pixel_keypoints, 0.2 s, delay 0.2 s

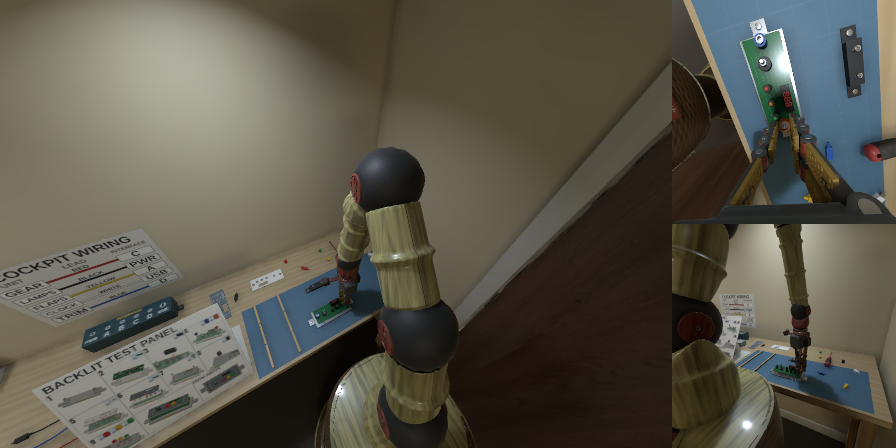R 40 307 923, 0 71 70, -29 -68 68, 18. Base. Camera 1774, 0 -71 -71

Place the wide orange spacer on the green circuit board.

R510588508510615511507606502 B500500500
